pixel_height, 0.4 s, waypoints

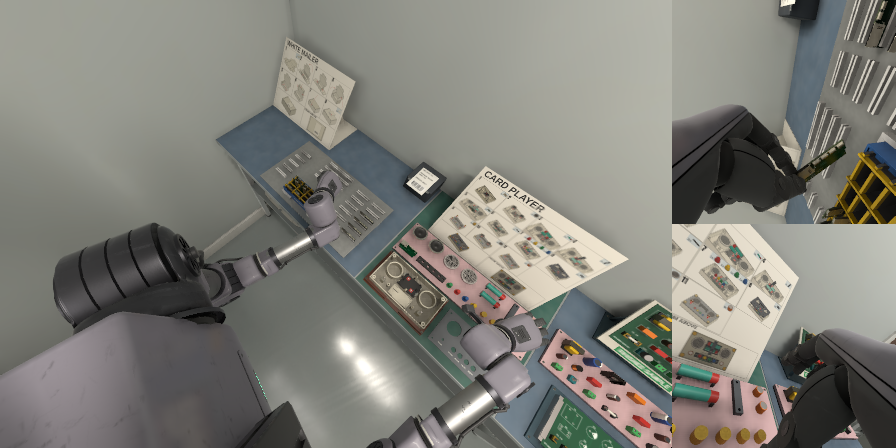R 488 730 31, 39 92 3, 89 -39 26, 96, tips 15 -12 123, 26 105 124, 5 106 125, -16 106 122, -40 102 103. L -50 715 483, -48 68 55, -75 2 -67, 0, tips 23 -37 125, 21 -52 124, 5 -36 73, -11 -33 67, -26 -32 63. Base. Camera 869, 0 90 43, 100 0 0

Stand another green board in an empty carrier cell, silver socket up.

R509324138 L313181165547503544500t501492498i499507497m500501500r500500500l500500499
